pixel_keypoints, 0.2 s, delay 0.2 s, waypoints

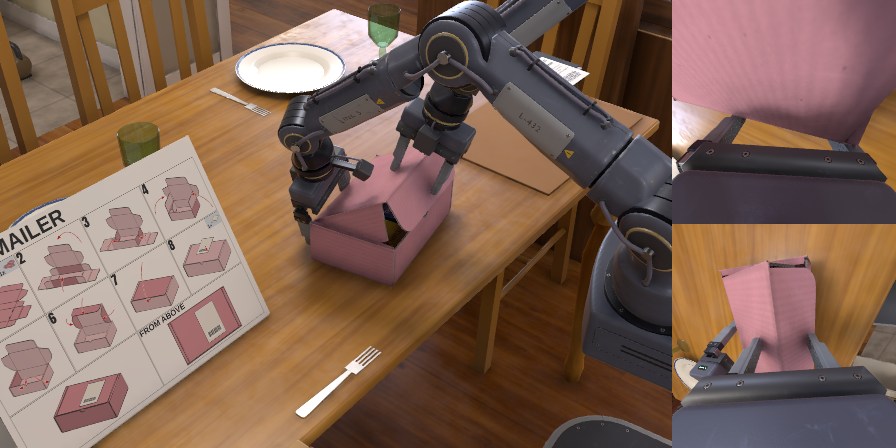R 132 -81 1472, -25 69 68, 84 51 -20, 66. L -13 -19 1540, 16 59 79, -47 75 -46, 110. Base. Camera 941, 0 -80 -59

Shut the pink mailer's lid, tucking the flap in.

R598346506553409505595448507 L479415500474527499510439500 B500500500
